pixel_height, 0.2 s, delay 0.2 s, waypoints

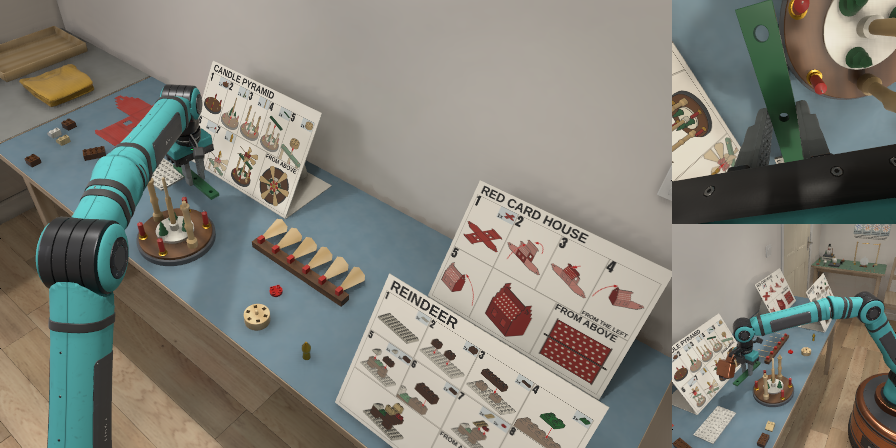R -354 965 1220, 0 100 0, -74 0 -68, 25. Base. Camera 1081, 1 68 74, 100 -1 0

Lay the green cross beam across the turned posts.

R170160225500494500475 B500499500
